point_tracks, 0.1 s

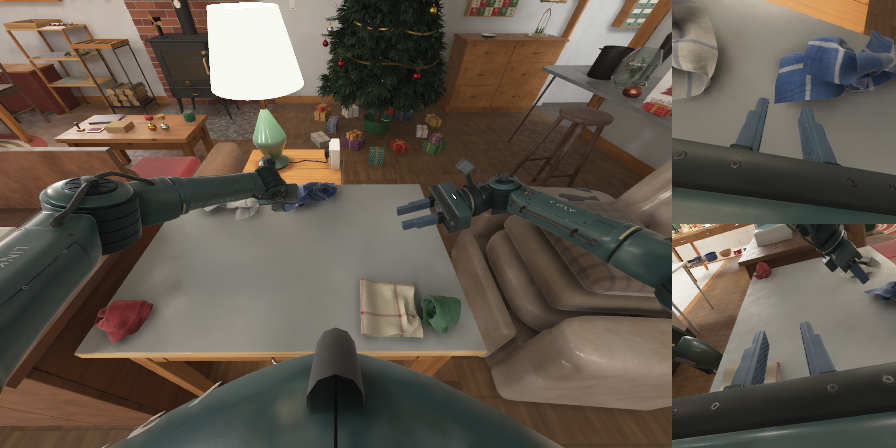R 154 -15 552, -96 25 14, -8 -70 71, 36. L -162 -68 769, -4 13 99, 100 -5 5, 34. Base. Head 0 45. Camera 1320, 0 -71 -71
0: (458.8, 202.4, 0.535)
1: (407.3, 225.2, 0.532)
2: (400.4, 208.2, 0.571)
10: (275.2, 191.3, 0.650)
11: (291.7, 200.7, 0.770)
12: (274.2, 201.4, 0.768)
base: (0.000, 0.000, 0.000)
head: (-0.001, 0.786)

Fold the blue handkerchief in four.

0: (458.9, 202.4, 0.535)
1: (407.4, 225.2, 0.532)
2: (400.4, 208.2, 0.571)
10: (279.4, 192.0, 0.673)
11: (293.2, 199.0, 0.795)
12: (276.2, 200.4, 0.790)
